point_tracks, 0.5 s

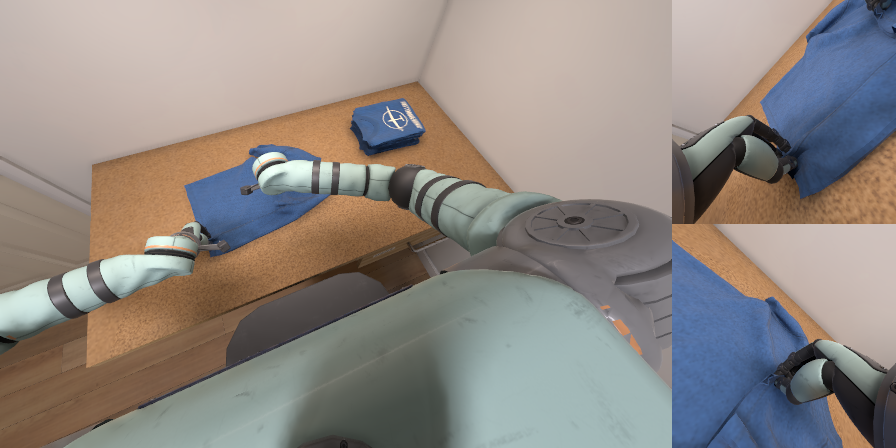R -159 -118 675, -3 42 91, -11 -90 42, 0, tips 13 42 100, 19 47 104, 5 47 104. L -341 49 598, -3 41 91, 51 79 -34, 0, tips 14 -35 102, 18 -49 105, 2 -46 104. Base. Camera 1395, 3 -42 -91
0: (273.8, 156.4, 0.566)
1: (282.4, 186.7, 0.671)
2: (282.4, 181.1, 0.679)
3: (0.013, 0.042, 0.100)
4: (0.019, 0.047, 0.104)
5: (0.005, 0.047, 0.104)
10: (180.6, 222.9, 0.488)
11: (208.6, 244.5, 0.594)
12: (206.2, 238.3, 0.601)
13: (0.014, -0.035, 0.102)
14: (0.018, -0.049, 0.105)
15: (0.002, -0.046, 0.104)
base: (0.000, 0.000, 0.000)

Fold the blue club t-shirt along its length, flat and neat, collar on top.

0: (274.6, 149.5, 0.547)
1: (283.3, 181.7, 0.651)
2: (283.6, 176.1, 0.660)
3: (0.018, 0.066, 0.084)
4: (0.016, 0.025, 0.092)
5: (0.004, 0.036, 0.099)
10: (176.5, 220.9, 0.475)
11: (205.8, 243.3, 0.581)
12: (203.4, 237.0, 0.587)
13: (0.018, -0.067, 0.082)
14: (0.016, -0.024, 0.092)
15: (0.004, -0.036, 0.099)
